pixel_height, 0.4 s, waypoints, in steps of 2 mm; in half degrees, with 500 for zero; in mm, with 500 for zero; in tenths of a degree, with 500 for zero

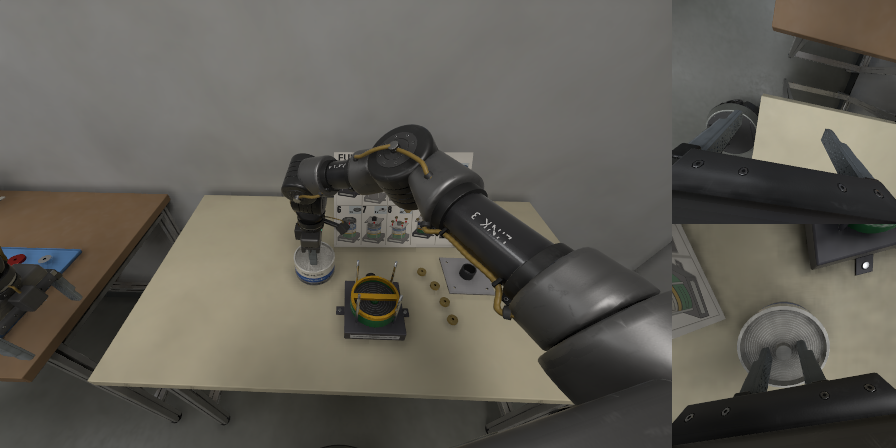R -62 602 495, 0 100 0, -4 0 -100, 36. L -563 507 244, 0 100 0, 5 0 100, 110. Base. Camera 1519, 0 69 72, 100 0 0

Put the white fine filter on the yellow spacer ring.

R313254458500500500476 L050322506 B500500500
